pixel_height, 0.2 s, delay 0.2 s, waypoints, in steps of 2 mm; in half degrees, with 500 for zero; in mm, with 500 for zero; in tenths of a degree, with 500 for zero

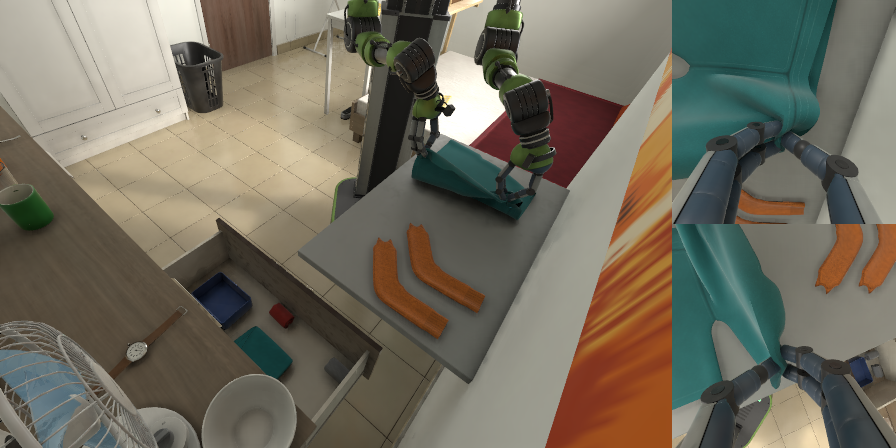R 279 515 780, 6 93 -36, -82 -16 -55, 0, tips 0 -11 144, 12 3 147, -12 3 146. L 490 545 641, -6 99 -9, 76 -2 -65, 0, tips 0 5 144, 12 -10 146, -12 -9 147. Base. Camera 1487, 5 73 68, 100 -7 0

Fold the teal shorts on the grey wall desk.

R426142493501499500500t500519490i500482490m500483491 L513189477498500501500t500480488i500515494m500520491 B499500501
